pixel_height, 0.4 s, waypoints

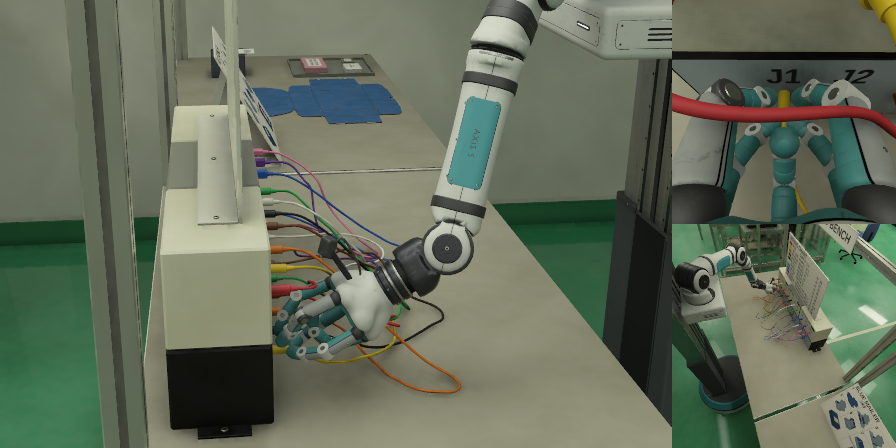R -57 649 1263, -84 53 -10, 35 68 64, 21, tips 0 -24 147, 24 -8 146, 4 9 145, 13 -17 93, -9 -2 144. Base. Camera 716, 0 35 94, 100 0 0

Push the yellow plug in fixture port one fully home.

R290344066500500501485t500500500i500500500m494490493r500500500l511502494 B500500500
